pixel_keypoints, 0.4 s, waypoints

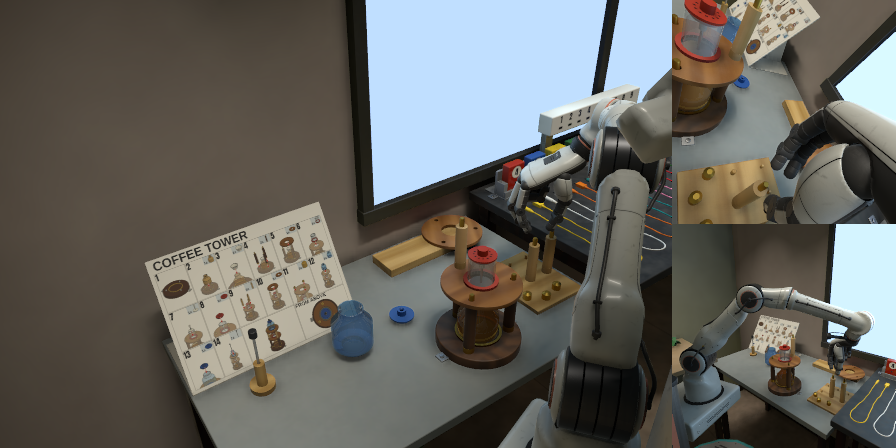R 489 -1 1404, 7 86 51, -98 -4 20, 32, tips 21 40 177, 34 93 178, 9 93 178, -14 57 94, -31 55 85. Base. Camera 935, -7 -85 -52

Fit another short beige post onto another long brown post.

R703464516709529515685527516t500500500i500500500r500500499l500500500
